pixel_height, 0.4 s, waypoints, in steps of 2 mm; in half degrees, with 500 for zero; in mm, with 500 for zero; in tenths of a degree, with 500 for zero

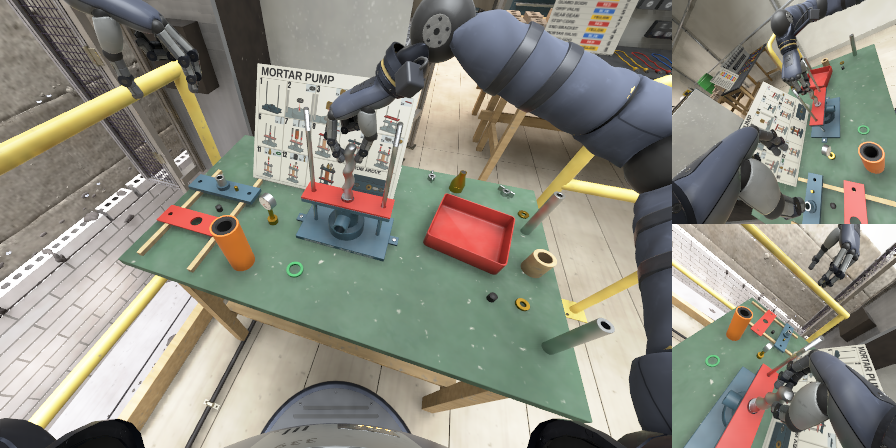R 25 278 398, 1 100 0, -95 1 32, 16, tips 15 30 124, 24 60 125, 6 62 125, -10 43 56, -22 41 51. L -279 171 435, 0 100 0, -94 0 -34, 69, tips 15 -5 125, 24 -88 126, 6 -88 126, -10 -40 66, -21 -39 60. Base. Camera 1262, 0 77 64, 100 0 0

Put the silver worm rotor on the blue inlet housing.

R348156489500500500485t501521493i497490496m500489495r500500500l500500500 L163085546500500500501t500500500i500500500m500500500r500500500l500500500 B500500500
